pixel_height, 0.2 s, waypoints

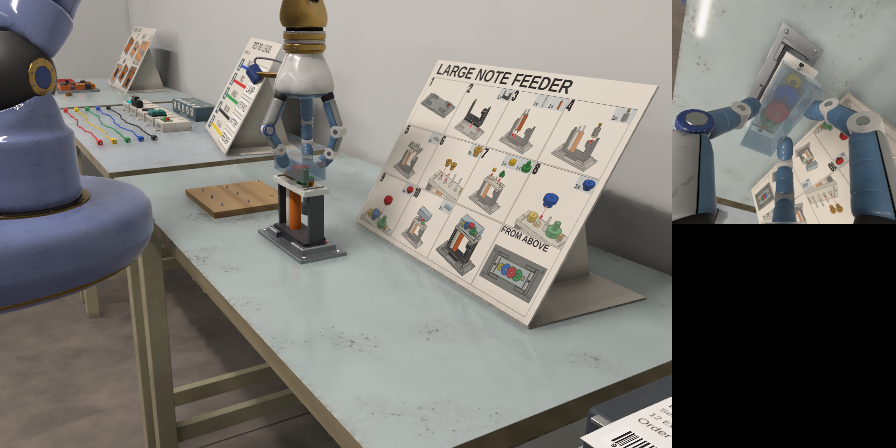R -44 204 928, 0 100 -1, 87 1 49, 46, tips 0 -34 147, 25 15 146, -24 15 146. Base. Camera 340, 0 32 95, 100 -1 0

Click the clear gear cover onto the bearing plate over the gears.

R304160129500500500485t500507498i497496499m503496499
